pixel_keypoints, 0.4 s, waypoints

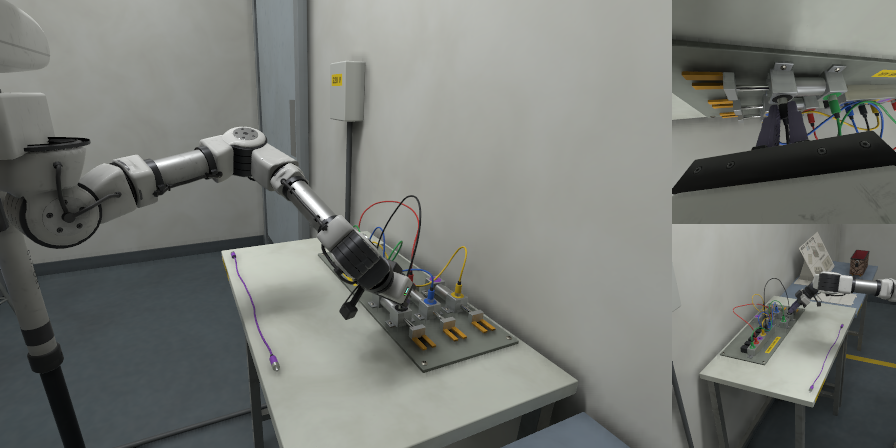R 138 163 808, 47 49 73, -74 -23 63, 12. Base. Camera 1335, 1 -94 -33

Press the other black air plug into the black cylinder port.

R541579498572618492553606504 B500500500
